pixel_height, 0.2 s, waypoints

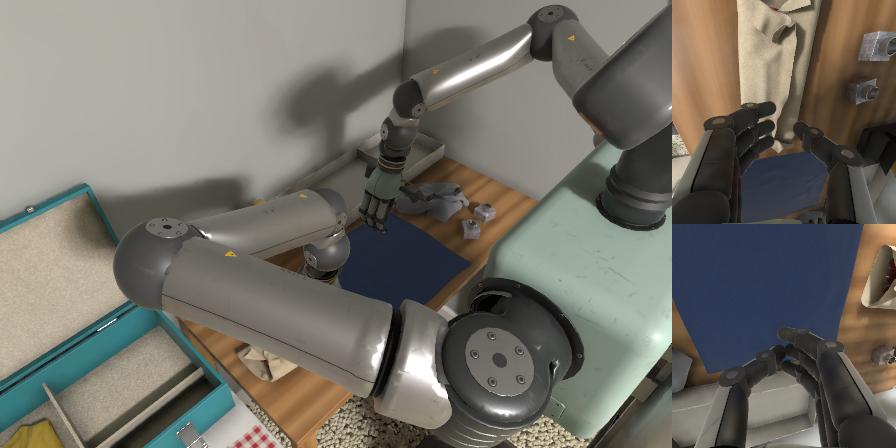R 78 793 830, -17 97 -17, -64 -24 -73, 0, tips 0 -6 144, 23 2 146, 0 8 147, -23 2 146. L -71 804 591, -18 97 18, -62 -25 74, 20, tips 0 20 145, 23 -18 146, 0 -18 146, -23 -18 146. Base. Camera 886, -2 69 72, 100 3 0

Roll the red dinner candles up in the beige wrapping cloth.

R376222094t500502500i500501500m500497499r500500500 L308302095503498503504t500503500i500497500m500498500r500497500 B500500500
